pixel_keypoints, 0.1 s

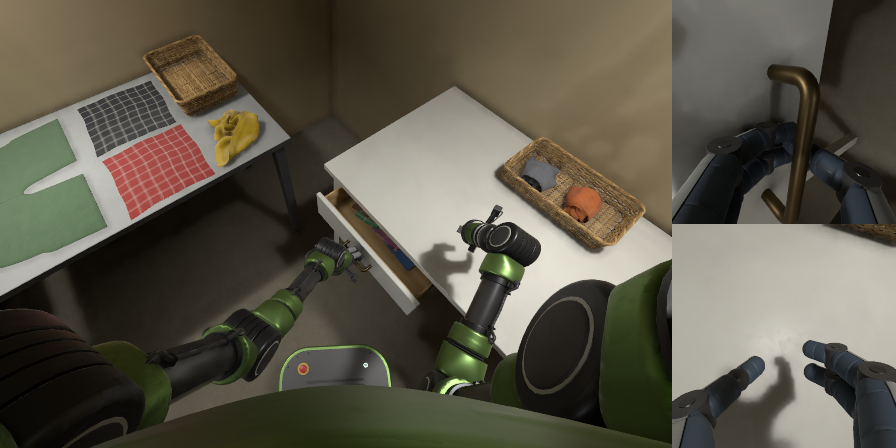R 408 46 841, 45 15 88, 77 43 -46, 34, tips 0 -26 146, 12 25 147, -12 25 147. L 77 114 1051, 59 -9 80, -53 71 47, 0, tips 0 8 142, 12 4 141, -12 4 142. Base. Head -3 62. Camera 1674, 0 -47 -88

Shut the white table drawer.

R641515500634517498651528503t500501500i500499500m500499500 L510544507527539507530533507t500476486i500510494m500512493
